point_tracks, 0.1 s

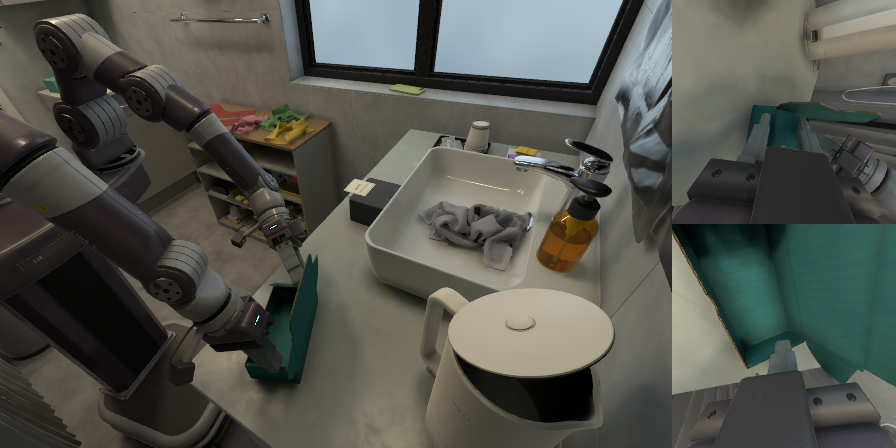R -104 226 520, 46 74 50, 87 -24 -44, 0. L -71 110 641, 44 84 -31, -14 -27 -95, 39. Base. Camera 559, -7 -76 -64
0: (226.1, 317.3, 0.460)
1: (267.3, 360.3, 0.524)
2: (276.7, 359.7, 0.515)
10: (277.6, 227.0, 0.678)
11: (296.5, 275.3, 0.613)
12: (303.7, 278.5, 0.669)
base: (0.000, 0.000, 0.000)

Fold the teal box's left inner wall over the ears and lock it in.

0: (227.8, 320.6, 0.466)
1: (267.8, 362.4, 0.531)
2: (277.1, 361.9, 0.523)
10: (275.1, 226.7, 0.643)
11: (296.2, 283.4, 0.612)
12: (303.5, 277.5, 0.666)
